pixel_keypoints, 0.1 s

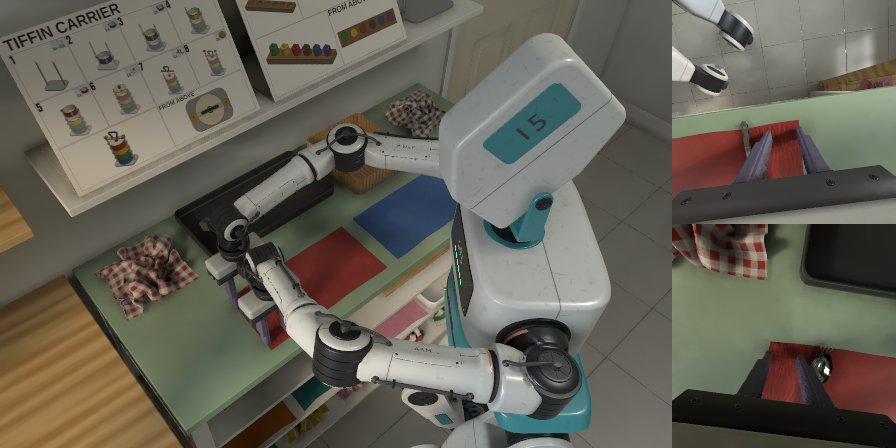R -216 169 1392, 1 67 75, 76 -49 43, 44. L -136 243 1325, 1 67 74, -76 49 -43, 44. Base. Camera 1942, 0 -67 -74

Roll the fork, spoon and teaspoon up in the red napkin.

R402558500 L435614501 B500500500
